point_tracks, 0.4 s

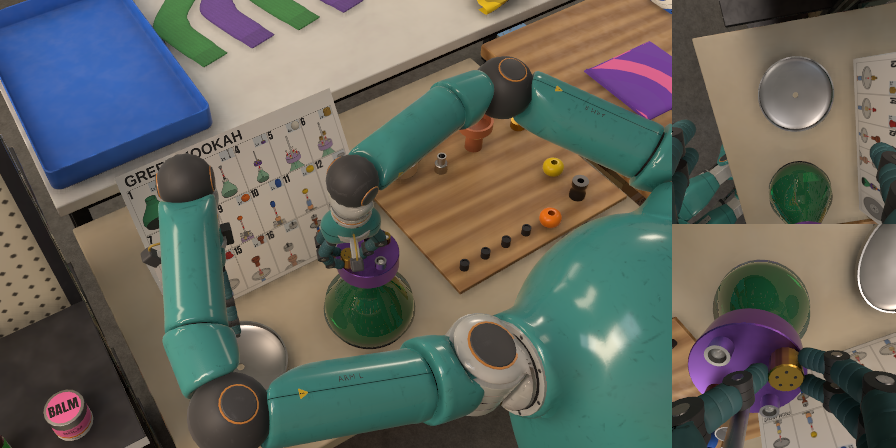R 22 49 1295, 0 46 89, -99 15 -8, 22, tips 0 -20 146, 12 19 147, -12 19 148. L -177 98 1185, 5 64 77, -31 -72 62, 126, tips 0 75 145, 12 -74 147, -12 -74 147. Base. Camera 1231, -5 -64 -76
0: (350.0, 219.0, 1.189)
1: (361.4, 251.4, 1.297)
2: (336.0, 255.3, 1.294)
3: (0.000, -0.020, 0.146)
4: (0.012, 0.019, 0.147)
5: (-0.012, 0.019, 0.148)
10: (200.7, 238.3, 1.093)
11: (204.7, 252.6, 1.231)
12: (226.0, 329.0, 1.140)
13: (0.000, 0.075, 0.145)
14: (0.012, -0.074, 0.147)
15: (-0.012, -0.074, 0.147)
base: (0.000, 0.000, 0.000)

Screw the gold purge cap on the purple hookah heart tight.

0: (348.7, 219.2, 1.190)
1: (356.2, 252.7, 1.297)
2: (342.2, 253.7, 1.297)
3: (0.000, -0.002, 0.139)
4: (0.012, 0.005, 0.142)
5: (-0.012, 0.003, 0.142)
10: (200.7, 238.3, 1.093)
11: (204.8, 252.6, 1.231)
12: (226.1, 329.0, 1.140)
